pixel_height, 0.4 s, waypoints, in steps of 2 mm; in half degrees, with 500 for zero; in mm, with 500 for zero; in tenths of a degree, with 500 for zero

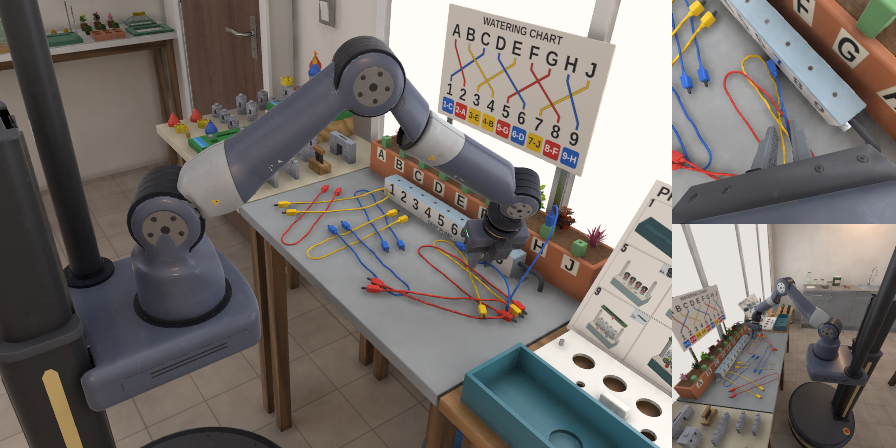R 296 666 940, -8 91 40, 99 1 17, 20. Base. Camera 1532, 1 53 85, 100 -1 0

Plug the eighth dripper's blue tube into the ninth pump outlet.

R472255421492500498498 B500500500
